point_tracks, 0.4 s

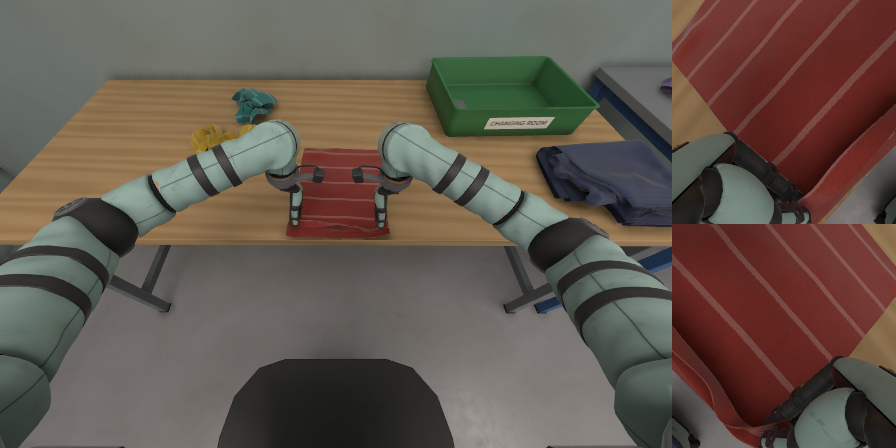R 103 -3 589, -2 94 35, 3 -35 94, 0, tips 12 32 105, 17 42 105, 4 40 106. L -95 -8 594, -3 93 35, -3 35 -94, 0, tips 14 -32 105, 18 -42 105, 3 -38 105. Base. Head 0 48. Camera 534, 0 -55 -84
0: (384.0, 169.7, 0.547)
1: (379.8, 223.4, 0.580)
2: (378.7, 220.4, 0.598)
3: (0.012, 0.032, 0.105)
4: (0.017, 0.042, 0.105)
5: (0.004, 0.040, 0.106)
10: (293.0, 167.6, 0.552)
11: (293.7, 220.9, 0.585)
12: (295.3, 218.0, 0.604)
13: (0.014, -0.032, 0.105)
14: (0.018, -0.042, 0.105)
15: (0.003, -0.038, 0.105)
base: (0.000, 0.000, 0.000)
head: (-0.001, 0.839)

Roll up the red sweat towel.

0: (381.4, 169.6, 0.578)
1: (378.4, 221.7, 0.598)
2: (377.3, 219.7, 0.618)
3: (0.015, 0.057, 0.094)
4: (0.016, 0.025, 0.098)
5: (0.005, 0.030, 0.101)
10: (295.7, 167.4, 0.583)
11: (295.4, 219.2, 0.603)
12: (296.9, 217.3, 0.622)
13: (0.016, -0.057, 0.094)
14: (0.016, -0.027, 0.098)
15: (0.004, -0.031, 0.101)
head: (-0.002, 0.839)
